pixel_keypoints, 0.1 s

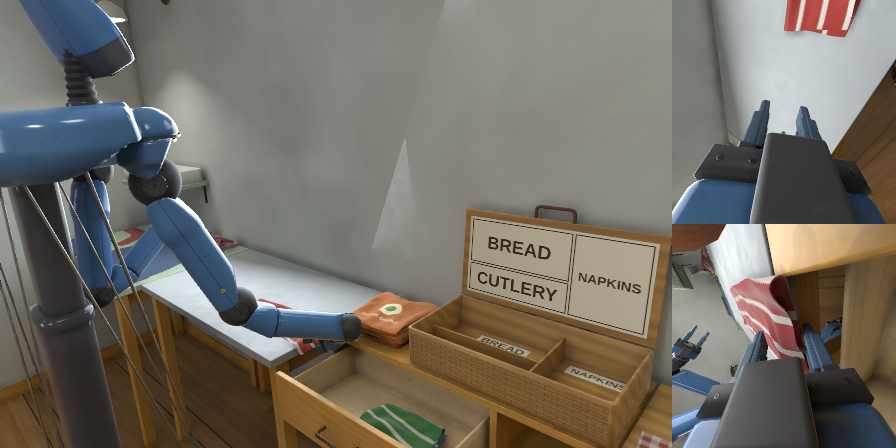R -72 360 1508, -49 33 81, 41 90 -12, 53. L -463 136 1750, 46 66 59, -55 74 -39, 40. Base. Camera 1547, -7 -96 -27

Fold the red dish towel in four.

R495660495474656495481679497 B500500500
